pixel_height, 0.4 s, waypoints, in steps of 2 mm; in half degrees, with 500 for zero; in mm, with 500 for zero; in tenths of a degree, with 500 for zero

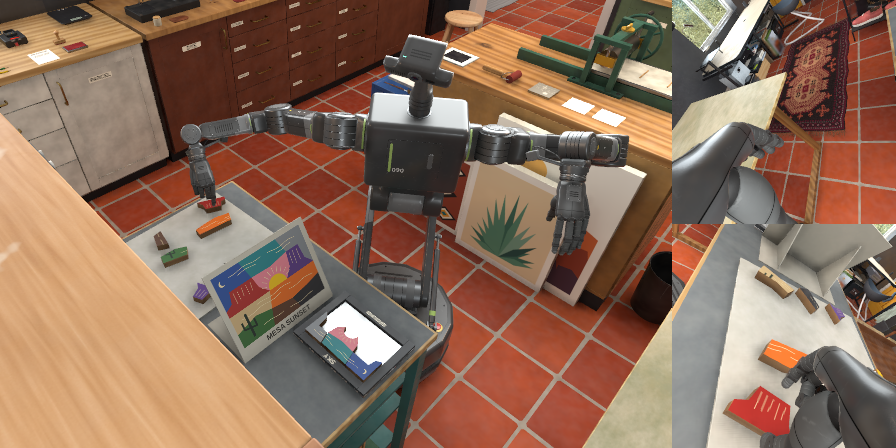R -423 1132 1349, 0 100 0, 37 0 -93, 36, tips 15 12 124, 15 81 126, 6 43 74, -10 40 66, -22 39 59. L 563 871 910, 0 100 0, 14 0 99, 96, tips 15 12 123, 21 -106 124, 4 -106 125, -13 -107 122, -28 -104 102. Base. Camera 1913, 1 68 73, 100 -1 0

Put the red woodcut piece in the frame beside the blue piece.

R211202376500500500499t500501501i500500500m500500500r500500500l501501499 L553232521500500500500 B500500500
